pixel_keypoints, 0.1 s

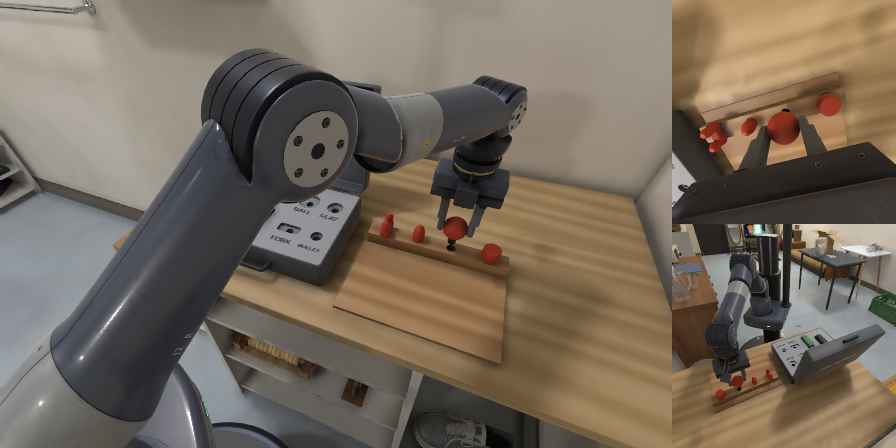R 219 3 616, 2 73 68, 92 25 -30, 42. Camera 517, -3 -74 -67

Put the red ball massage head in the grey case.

R621385473591469475621480479
